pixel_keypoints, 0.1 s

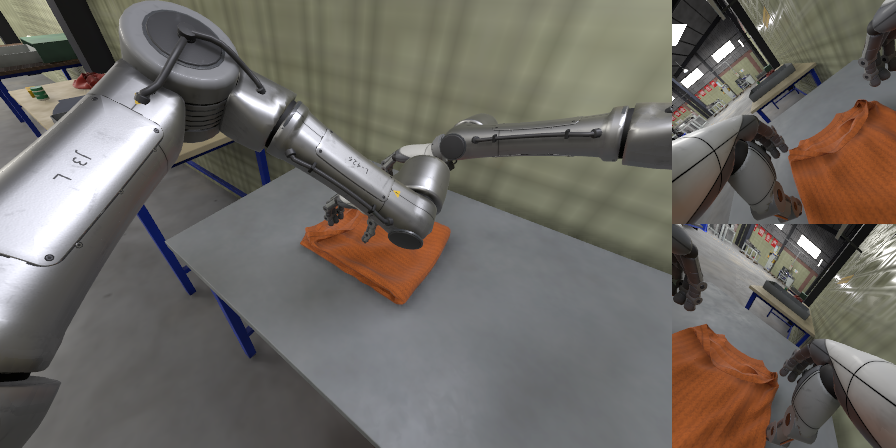R 171 -105 752, -13 65 75, -75 -55 35, 68, tips 12 9 134, 25 93 135, 7 93 135, -12 93 131. L 38 5 633, -12 65 75, 76 55 -35, 66, tips 12 -10 134, 25 -92 135, 6 -92 135, -11 -93 131. Base. Head 0 42. Camera 1362, 0 -74 -67

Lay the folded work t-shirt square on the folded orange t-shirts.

R590396478587464479562442478t500500500i500499500m500499500r500499500 L543457474545531476517502475t500499500m500501500r500501500 B500500500
